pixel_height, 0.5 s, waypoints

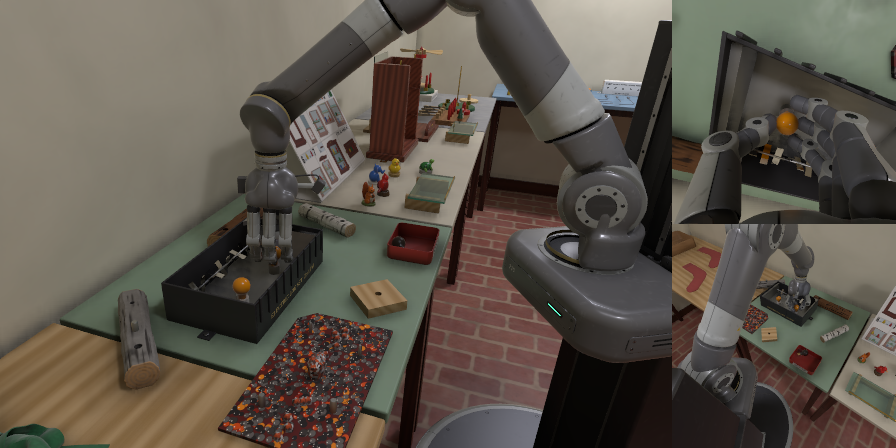R -117 470 879, 0 100 1, -2 1 -100, 25, tips 0 -21 176, 30 16 178, 0 28 177, -30 17 178. Base. Camera 528, 1 43 90, 100 -2 0

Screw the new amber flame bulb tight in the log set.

R273248058500621500485t500522490i500501500m500481494r500499500 B500500500
